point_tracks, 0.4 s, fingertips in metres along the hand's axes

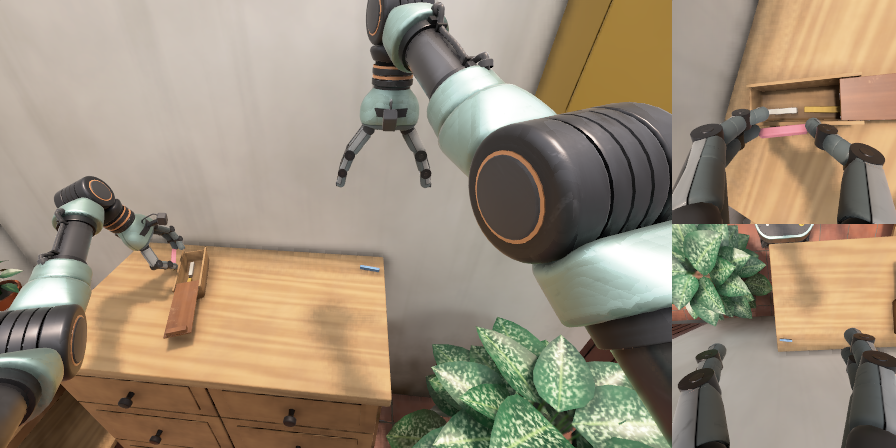R 83 -81 515, 0 83 55, -100 -5 8, 126, tips 0 -75 146, 12 74 147, -12 74 147. L -420 80 758, 33 56 76, 17 76 -63, 45, tips 0 33 145, 12 -24 145, -12 -35 147. Camera 575, 0 -83 -56
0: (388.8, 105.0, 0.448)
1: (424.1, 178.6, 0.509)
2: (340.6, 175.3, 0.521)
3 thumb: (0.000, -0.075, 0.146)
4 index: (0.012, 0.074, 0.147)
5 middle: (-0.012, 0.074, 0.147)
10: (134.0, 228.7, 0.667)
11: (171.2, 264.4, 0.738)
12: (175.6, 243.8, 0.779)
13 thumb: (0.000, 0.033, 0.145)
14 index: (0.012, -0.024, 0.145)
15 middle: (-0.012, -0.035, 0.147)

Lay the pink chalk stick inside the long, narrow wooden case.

0: (388.9, 105.1, 0.449)
1: (424.2, 178.6, 0.509)
2: (340.7, 175.3, 0.521)
10: (152.5, 235.4, 0.694)
11: (187.8, 266.5, 0.769)
12: (189.2, 251.6, 0.801)
13 thumb: (0.000, 0.024, 0.143)
15 middle: (-0.012, -0.023, 0.145)
